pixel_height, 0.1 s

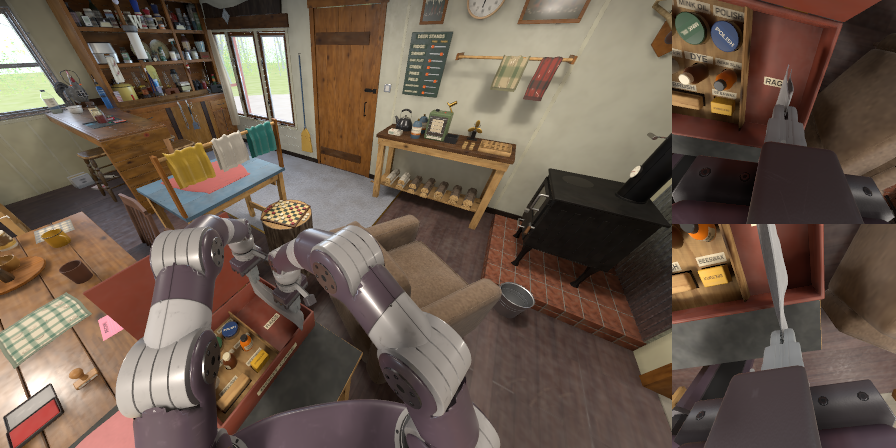R -130 650 380, 0 100 -1, 53 1 85, 3. L -287 647 489, -1 100 0, 53 0 85, 2. Base. Camera 894, 0 63 77, 100 0 0

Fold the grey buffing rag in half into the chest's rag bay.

R291301238500500500502 L252274241503500503498 B500500500
